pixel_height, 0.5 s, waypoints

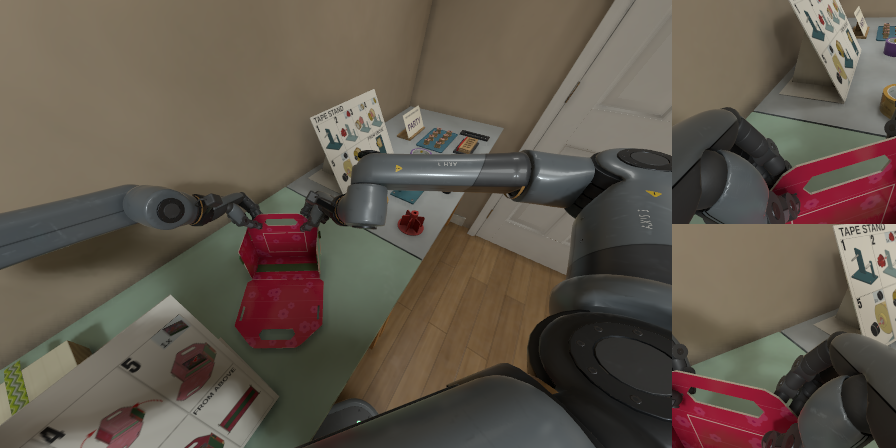R -79 409 400, -61 79 0, 0 0 100, 19, tips 17 30 123, 25 66 124, 6 65 124, -13 40 66. L -202 420 406, 51 86 3, 4 1 -100, 0, tips 17 -41 121, 24 -55 124, 6 -55 124, -14 -42 56. Base. Head -16 46. Camera 564, 0 72 69, 100 0 0

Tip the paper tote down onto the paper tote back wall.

R301224146500501500491t500503500i500495500m500495500r500500501 L257223145500500500500t502487495i499508497m500506498r500500500
